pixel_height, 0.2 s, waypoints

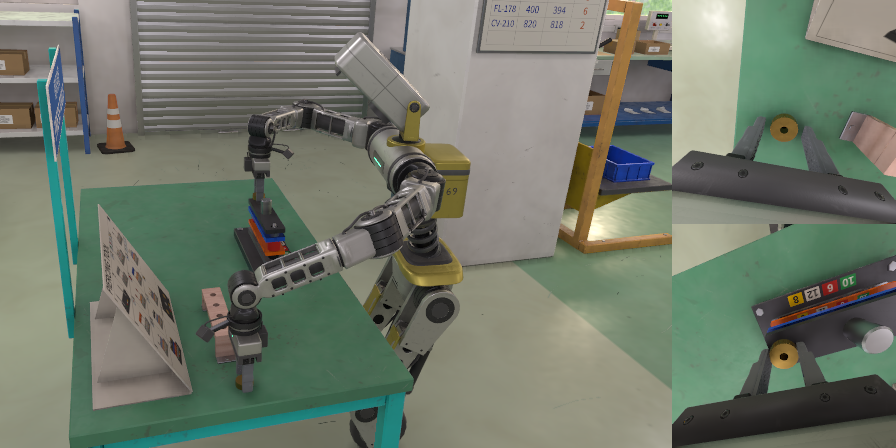R -188 707 1806, -1 100 0, 23 0 -97, 35. L -140 840 1104, 0 100 1, -32 -1 95, 52. Base. Camera 861, 2 40 92, 100 -6 0

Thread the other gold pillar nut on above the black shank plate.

R258194154500500500465 L244378014
